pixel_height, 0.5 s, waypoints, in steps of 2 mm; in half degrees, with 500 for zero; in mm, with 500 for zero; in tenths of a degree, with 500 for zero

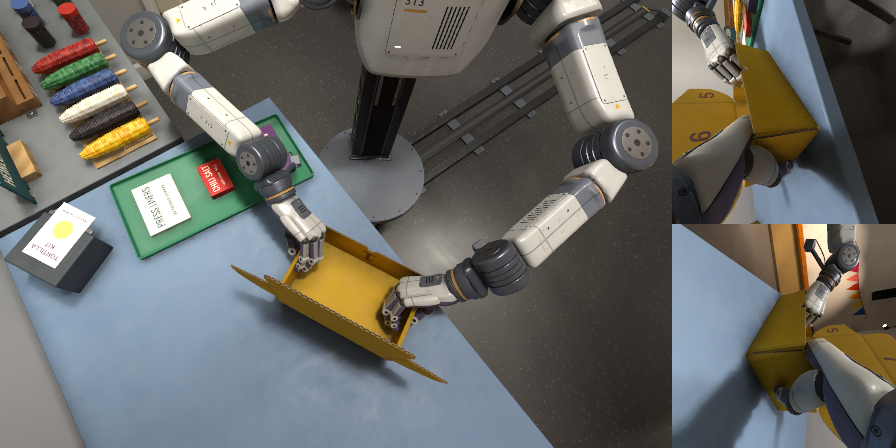R -36 703 191, -14 76 -64, 90 -17 -40, 4, tips 14 35 122, 21 53 124, 4 55 124, -12 57 121, -28 58 110. L 171 716 73, -19 77 -61, 92 -8 -38, 4, tips 13 -38 123, 21 -57 124, 4 -58 124, -13 -63 120, -27 -60 109. Base. Camera 1537, 5 93 36, 100 -5 0

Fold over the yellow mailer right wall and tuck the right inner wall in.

R299263401500499498496t504520493i499489495m501496499r500498499l501497499 L401319407500501500496t507479491i499508498m500507497r500499500l500499500 B500500500
